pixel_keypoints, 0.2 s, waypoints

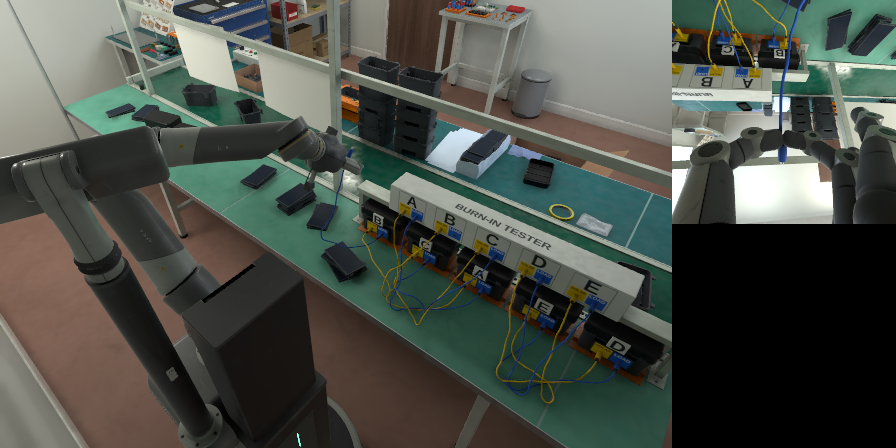R 25 -170 1150, 43 5 90, -80 -44 40, 0, tips 0 -13 158, 30 96 176, 0 8 161, -30 103 173. Base. Camera 1868, -3 -74 -68

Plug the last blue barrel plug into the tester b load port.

R510413496528429498522425498t500512492i500500500m500481487r500505496 B500500500
